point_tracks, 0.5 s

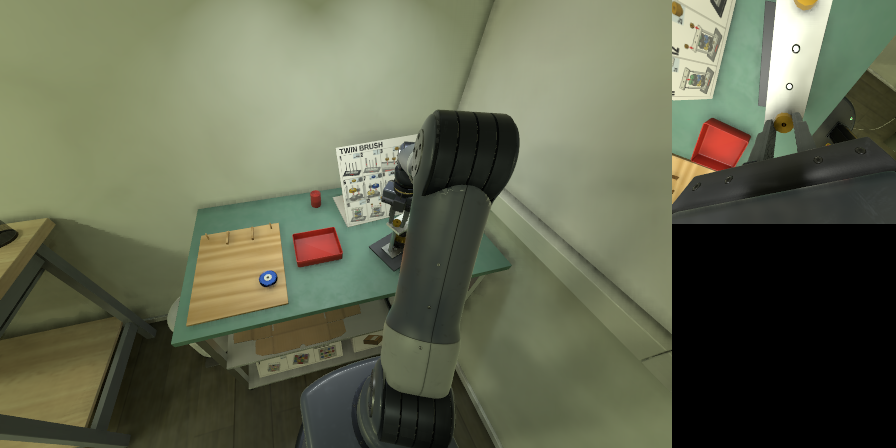R 189 -9 778, 0 69 72, 88 35 -33, 27. Base. Head -16 46. Camera 1543, 0 -69 -72
0: (404.1, 189.5, 0.692)
1: (389.2, 217.6, 0.786)
2: (403.7, 222.8, 0.770)
base: (0.000, 0.000, 0.000)
head: (-0.279, 0.802)

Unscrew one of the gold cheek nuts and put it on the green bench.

0: (404.2, 189.2, 0.692)
1: (392.5, 222.7, 0.770)
2: (400.4, 217.6, 0.785)
head: (-0.282, 0.801)
